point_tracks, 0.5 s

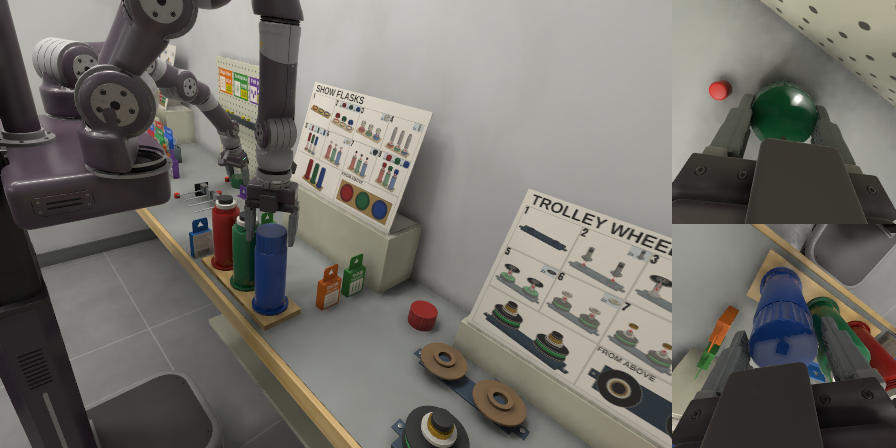R -139 26 785, -12 88 46, -99 -14 1, 78. L -394 -184 1496, 1 75 66, 91 28 -32, 63. Base. Camera 598, 10 -88 -46
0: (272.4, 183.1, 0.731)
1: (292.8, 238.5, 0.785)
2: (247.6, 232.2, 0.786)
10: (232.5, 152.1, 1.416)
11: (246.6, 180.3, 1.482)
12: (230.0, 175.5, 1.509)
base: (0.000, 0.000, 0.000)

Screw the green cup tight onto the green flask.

0: (272.2, 180.7, 0.729)
1: (286.4, 226.8, 0.819)
2: (252.4, 241.1, 0.746)
10: (231.4, 140.2, 1.333)
11: (245.5, 170.6, 1.398)
12: (231.0, 166.0, 1.426)
